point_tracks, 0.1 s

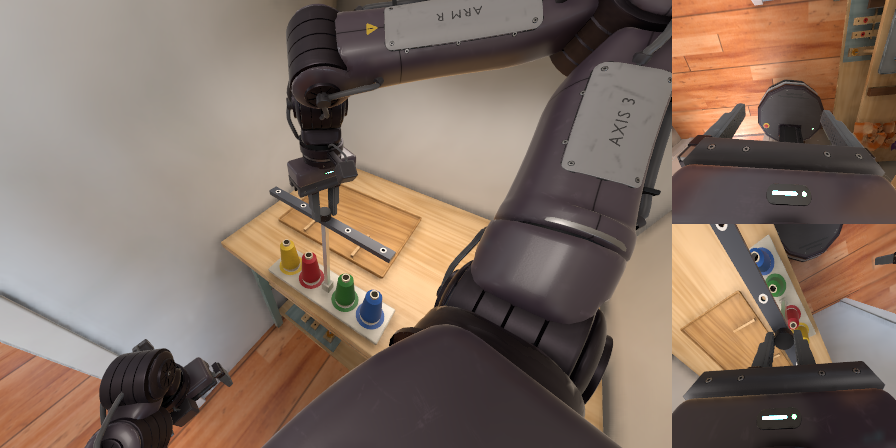R -23 -25 491, 0 71 71, -86 36 -36, 27. L -276 363 490, 0 71 71, 73 -48 48, 110. Base. Head -43 45. Camera 1465, 0 -70 -71
0: (321.2, 157.4, 0.406)
1: (333.5, 206.8, 0.500)
2: (313.1, 214.8, 0.483)
10: (169.4, 390.2, 0.405)
11: (228.5, 377.8, 0.521)
12: (163.5, 432.3, 0.458)
base: (0.000, 0.000, 0.000)
head: (-0.751, 0.787)

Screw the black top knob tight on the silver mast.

0: (321.2, 157.9, 0.407)
1: (336.6, 207.9, 0.499)
2: (309.9, 214.5, 0.484)
10: (169.5, 390.2, 0.405)
11: (228.5, 377.8, 0.521)
12: (163.5, 432.3, 0.458)
head: (-0.749, 0.785)
